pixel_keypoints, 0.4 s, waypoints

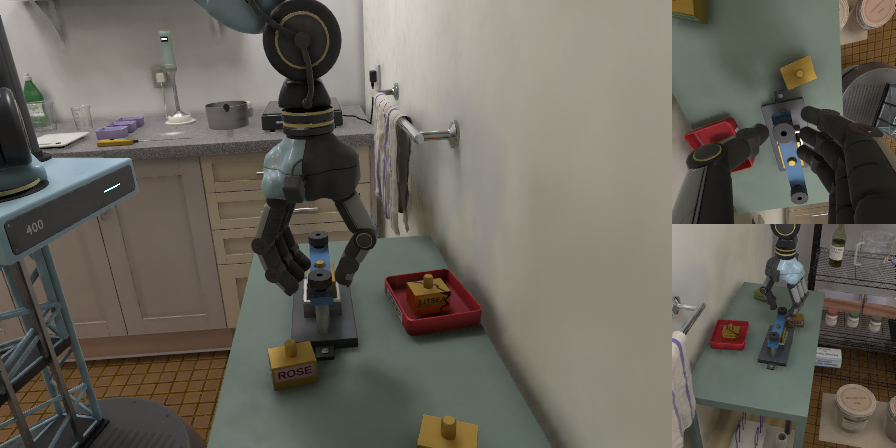R -22 57 622, 5 92 38, -98 -3 21, 41, tips 0 -33 176, 30 30 178, 0 31 179, -30 30 178. Camera 403, -5 -92 -38

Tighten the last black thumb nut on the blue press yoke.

R476435500507567505458566498t500500500i500500500m500500500r500499500
